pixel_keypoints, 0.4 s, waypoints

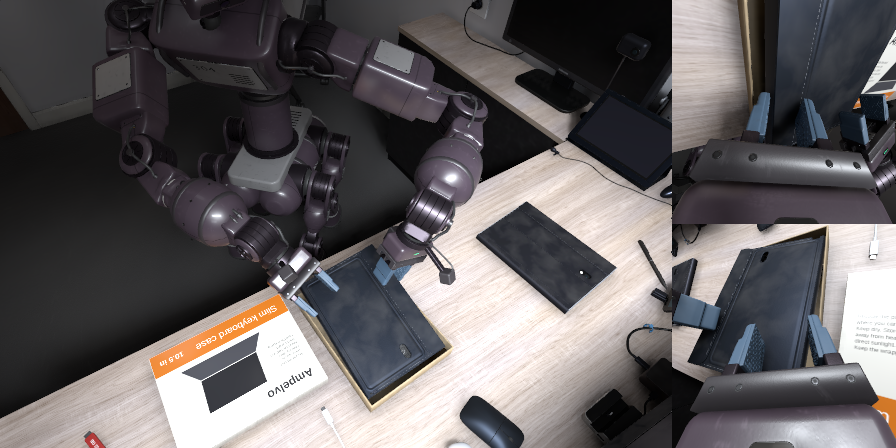R -30 149 849, 72 68 11, -64 72 -25, 55. L 112 103 893, -36 73 58, -78 11 -62, 35. Camera 844, 0 -63 -78

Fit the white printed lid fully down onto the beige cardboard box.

R444545503500583502479623504 L576510499541575499557569495
